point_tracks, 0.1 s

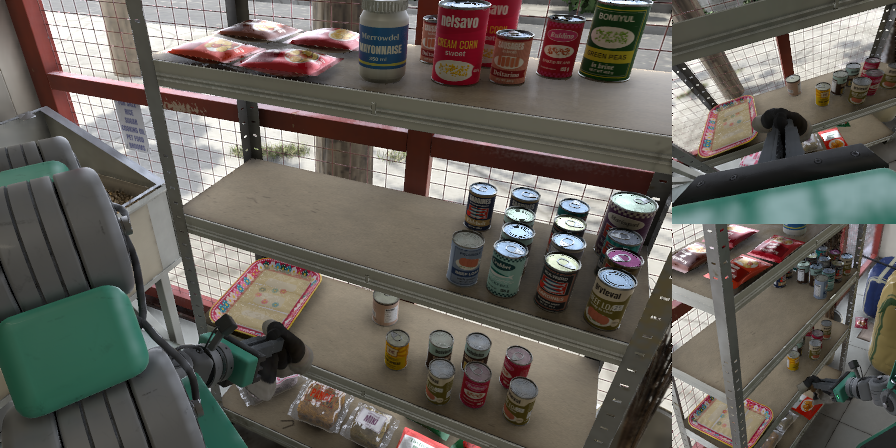R -118 225 940, 50 1 86, 83 29 -48, 7. Camera 1288, -1 -84 -55
0: (228.6, 356.5, 0.836)
1: (266.8, 339.2, 0.946)
2: (277.9, 345.2, 0.933)

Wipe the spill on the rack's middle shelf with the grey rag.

0: (229.9, 363.9, 0.845)
1: (267.9, 346.1, 0.955)
2: (278.3, 351.7, 0.942)
